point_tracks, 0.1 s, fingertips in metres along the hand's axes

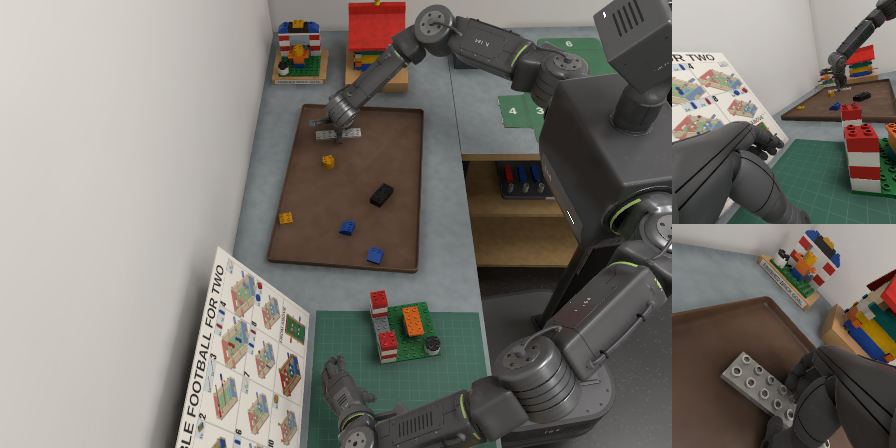R 7 -255 1575, 4 61 79, -4 -79 61, 20, tips 13 14 90, 15 57 91, 5 36 62, -8 34 55, -18 33 50. L 37 300 1063, 24 6 97, 68 71 -21, 81, tips 13 10 103, 18 -89 104, 3 -90 105, -11 -90 102, -24 -88 86. Base. Camera 1093, -5 -61 -79
0: (335.6, 101.2, 1.480)
1: (337.7, 138.9, 1.563)
2: (337.0, 129.2, 1.587)
3 thumb: (0.013, 0.014, 0.090)
4 index: (0.015, 0.057, 0.091)
5 middle: (0.005, 0.036, 0.062)
6 ring: (-0.008, 0.034, 0.055)
7 little: (-0.018, 0.033, 0.050)
10: (339.9, 392.9, 0.947)
11: (372.1, 397.8, 1.053)
12: (336.7, 358.0, 1.074)
13 thumb: (0.013, 0.010, 0.103)
14 index: (0.018, -0.089, 0.104)
15 middle: (0.003, -0.090, 0.105)
16 ring: (-0.011, -0.090, 0.102)
17 little: (-0.024, -0.088, 0.086)
base: (0.000, 0.000, 0.000)

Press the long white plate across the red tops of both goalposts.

0: (335.7, 101.6, 1.480)
1: (337.6, 137.1, 1.568)
2: (337.3, 131.7, 1.582)
3 thumb: (0.015, 0.027, 0.087)
4 index: (0.016, 0.049, 0.087)
5 middle: (0.005, 0.036, 0.060)
6 ring: (-0.008, 0.034, 0.053)
7 little: (-0.017, 0.033, 0.049)
10: (339.9, 392.9, 0.947)
11: (372.2, 397.8, 1.053)
12: (336.7, 358.1, 1.074)
